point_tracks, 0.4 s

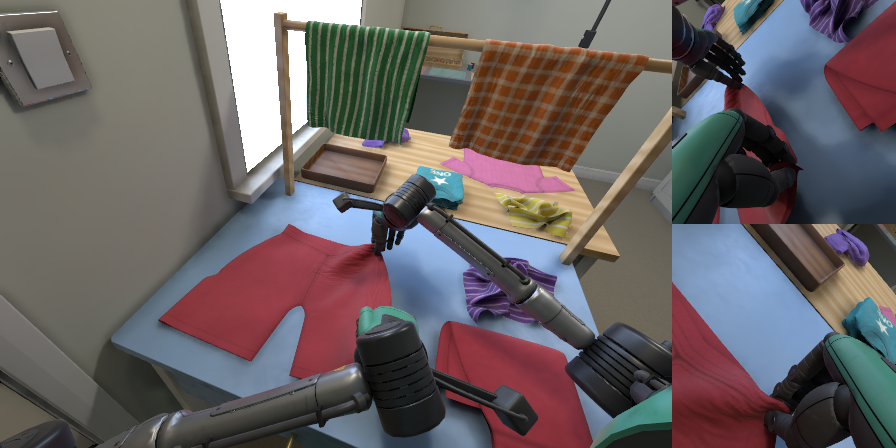R 91 46 657, -5 77 64, 5 -64 77, 0, tips 16 29 123, 21 44 123, 4 43 123, -12 47 122, -28 49 109. L 72 203 432, -12 75 65, -31 60 -74, 0, tips 16 -49 122, 21 -64 125, 4 -60 126, -13 -55 122, -28 -57 109. Base. Head -20 32. Camera 1282, 5 -77 -64
0: (385.1, 199.5, 0.581)
1: (376.7, 247.2, 0.650)
2: (376.2, 240.9, 0.665)
3: (0.016, 0.029, 0.123)
4: (0.021, 0.044, 0.123)
5: (0.004, 0.043, 0.123)
6: (-0.012, 0.047, 0.122)
7: (-0.028, 0.049, 0.109)
10: (407.4, 318.5, 0.354)
11: (383.5, 369.7, 0.425)
12: (386.0, 356.7, 0.440)
13: (0.016, -0.049, 0.122)
14: (0.021, -0.064, 0.125)
15: (0.004, -0.060, 0.126)
16: (-0.013, -0.055, 0.122)
17: (-0.028, -0.057, 0.109)
base: (0.000, 0.000, 0.000)
head: (-0.351, 0.551)

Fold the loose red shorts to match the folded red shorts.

0: (379.0, 185.7, 0.567)
1: (371.0, 235.8, 0.636)
2: (370.6, 229.7, 0.652)
3: (0.020, 0.068, 0.105)
4: (0.018, 0.025, 0.113)
5: (0.005, 0.035, 0.118)
7: (-0.028, 0.050, 0.109)
10: (392.1, 289.6, 0.332)
11: (369.5, 349.1, 0.402)
12: (372.7, 336.1, 0.417)
13: (0.021, -0.082, 0.100)
14: (0.020, -0.042, 0.116)
15: (0.005, -0.047, 0.120)
